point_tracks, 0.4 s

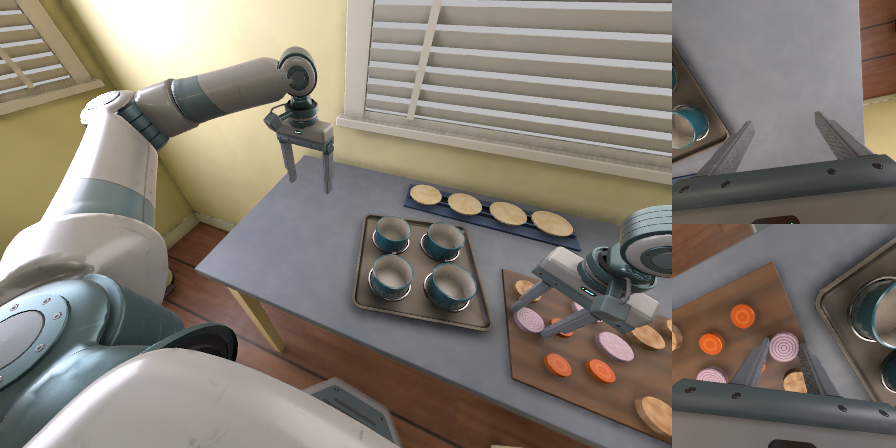R 409 196 466, 0 68 74, -58 -60 55, 51. L -72 -115 619, 1 68 73, -89 -33 31, 103. Base. Camera 503, 0 -68 -73
0: (577.3, 291.1, 0.377)
1: (550.4, 332.1, 0.446)
2: (514.2, 303.8, 0.485)
10: (304.4, 140.1, 0.530)
11: (290.6, 175.6, 0.638)
12: (328.7, 187.6, 0.600)
base: (0.000, 0.000, 0.000)

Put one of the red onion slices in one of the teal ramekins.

0: (583.1, 287.9, 0.369)
1: (554.5, 330.0, 0.437)
2: (517.8, 301.6, 0.476)
10: (304.4, 140.1, 0.530)
11: (290.5, 175.6, 0.637)
12: (328.6, 187.6, 0.600)
